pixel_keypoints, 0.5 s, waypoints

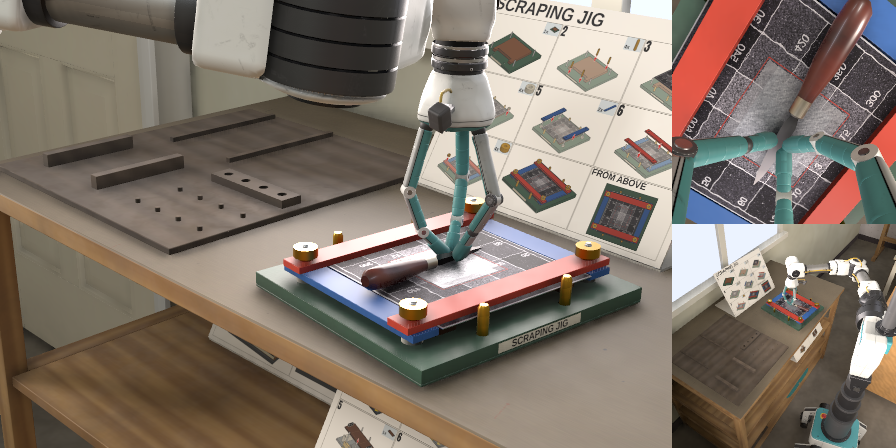R 127 27 1203, -2 94 34, -66 -26 70, 3, tips 0 -14 198, 3 3 199, -5 3 199. Base. Camera 508, 0 -93 -36

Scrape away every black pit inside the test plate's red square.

R603378510605533512591527508t500505499i491494496m508495497 B500499501
